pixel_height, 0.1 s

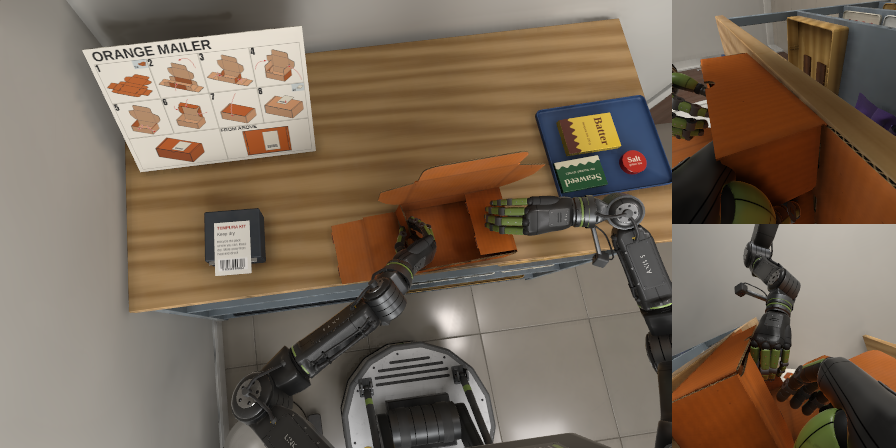R 364 944 250, -59 74 31, -80 -48 -36, 57, tips 15 10 124, 23 81 126, 4 83 125, -13 84 122, -28 86 109. L 167 993 234, -17 54 82, -98 -13 -12, 0, tips 16 -40 123, 22 -53 126, 2 -49 123, -12 -51 119, -27 -47 109. Base. Camera 1026, 1 97 24, 100 -1 0

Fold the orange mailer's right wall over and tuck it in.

R502217083495497511502t500500500i499503500m500500500r500501500l500500500 L404229025502501501500t504461477i496525487m503508495r500500500l500500500
